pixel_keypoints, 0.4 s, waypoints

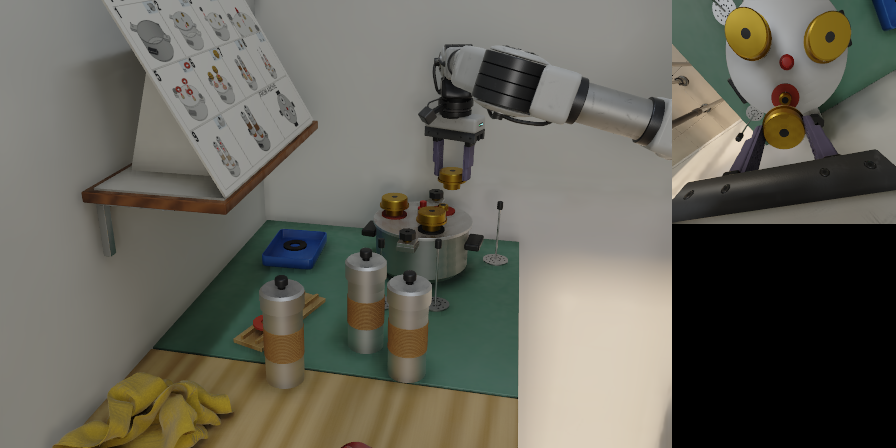R 239 -107 1418, 2 92 39, -81 -21 54, 52. Base. Camera 633, -1 -92 -38

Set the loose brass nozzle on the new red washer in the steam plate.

R614342513626429518597423508 B500500500
